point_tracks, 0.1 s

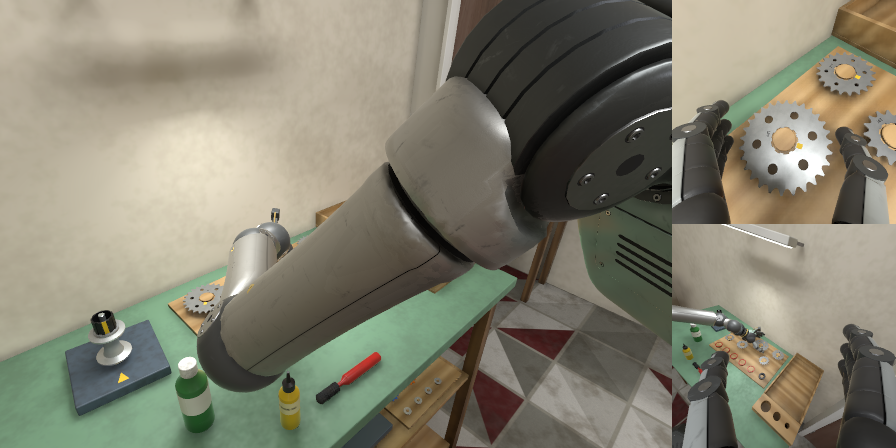R 351 -299 692, -93 9 37, 20 -72 66, 126, tips 0 -75 145, 23 74 147, 0 74 147, -23 74 147. L -154 84 982, -12 21 97, 99 14 9, 123, tips 0 71 145, 23 -69 147, 0 -69 147, -23 -69 147. Base. Camera 603, 2 -87 -49
0: (615.0, 35.3, 0.648)
1: (540.4, 72.7, 0.643)
2: (528.7, 36.5, 0.740)
3: (0.000, -0.075, 0.145)
4: (0.023, 0.074, 0.147)
5: (0.000, 0.074, 0.147)
6: (-0.023, 0.074, 0.147)
10: (271.6, 249.6, 0.865)
11: (301.9, 260.3, 0.988)
12: (244.8, 252.7, 0.976)
13: (0.000, 0.071, 0.145)
14: (0.023, -0.069, 0.147)
15: (0.000, -0.069, 0.147)
16: (-0.023, -0.069, 0.147)
base: (0.000, 0.000, 0.000)

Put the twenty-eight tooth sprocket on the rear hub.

0: (615.2, 35.3, 0.647)
1: (540.5, 72.7, 0.643)
2: (528.8, 36.3, 0.740)
10: (272.1, 252.9, 0.869)
11: (302.2, 263.2, 0.992)
12: (245.3, 255.7, 0.979)
